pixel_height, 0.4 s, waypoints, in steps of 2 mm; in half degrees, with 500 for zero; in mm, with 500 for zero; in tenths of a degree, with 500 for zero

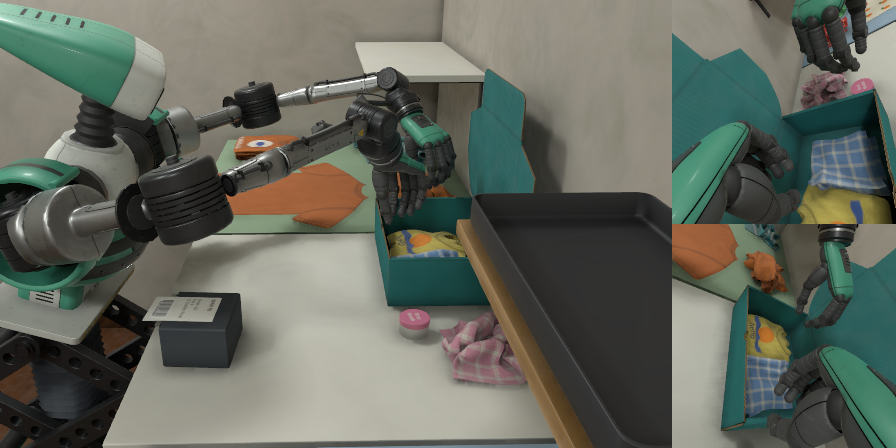R 100 428 1045, 6 100 1, 45 -3 89, 20, tips 15 29 124, 21 64 126, 4 64 125, -12 65 122, -27 67 109. L 184 429 1222, 11 99 -8, -53 13 84, 20, tips 15 -30 124, 21 -65 125, 5 -64 125, -12 -65 121, -28 -67 109. Base. Camera 1418, 0 40 92, 100 0 0

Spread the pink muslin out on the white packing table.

R391211495500500500499t500500500i500501500m500500499r500500500l500500500 L425179495t500500500i500500500m500500500r500500500l500500500 B501450480
